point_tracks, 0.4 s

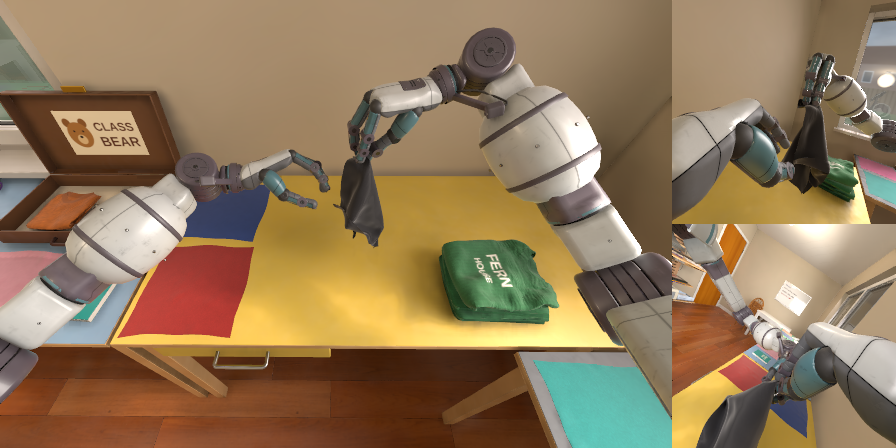R 54 -141 554, -46 65 60, -87 -20 -45, 0, tips 20 47 154, 30 62 155, 6 59 154. L -46 -70 643, 80 56 20, -55 83 -13, 26, tips 21 -35 153, 30 -81 155, 6 -81 154. Base. Head 0 48. Camera 1424, 0 -67 -74
0: (398.6, 95.8, 0.482)
1: (366.4, 153.4, 0.559)
2: (358.1, 150.2, 0.550)
3: (0.020, 0.047, 0.154)
4: (0.030, 0.062, 0.155)
5: (0.006, 0.059, 0.154)
10: (270.7, 160.8, 0.618)
11: (309.5, 200.9, 0.640)
12: (320.7, 184.5, 0.646)
13: (0.021, -0.035, 0.153)
14: (0.030, -0.081, 0.155)
15: (0.006, -0.081, 0.154)
base: (0.000, 0.000, 0.000)
head: (0.002, 0.837)

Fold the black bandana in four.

0: (398.6, 95.8, 0.482)
1: (366.4, 153.4, 0.559)
2: (358.0, 150.2, 0.550)
3: (0.026, 0.085, 0.137)
4: (0.028, 0.038, 0.143)
5: (0.007, 0.049, 0.148)
10: (276.7, 166.0, 0.622)
11: (315.0, 205.7, 0.643)
12: (326.1, 189.4, 0.649)
13: (0.021, -0.034, 0.153)
14: (0.030, -0.081, 0.154)
head: (0.004, 0.837)
